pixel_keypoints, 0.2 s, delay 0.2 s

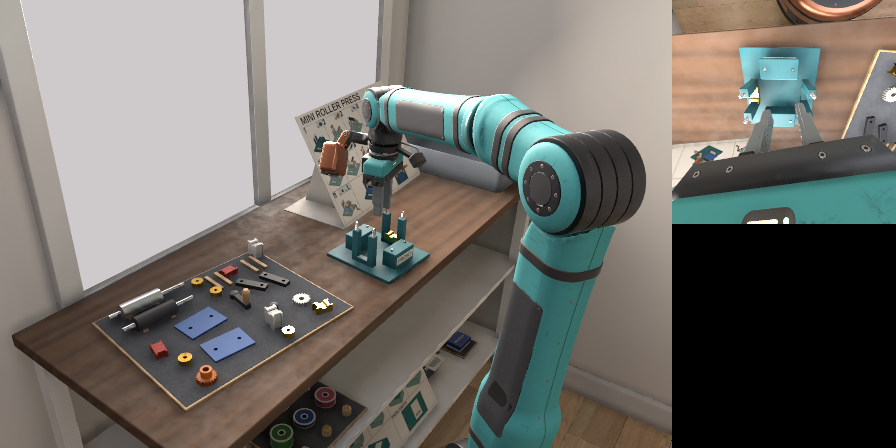R 101 -39 1341, 0 88 48, -46 42 -78, 33. Camera 740, 2 -88 -47

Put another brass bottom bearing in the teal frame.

R517433425515503432516523425
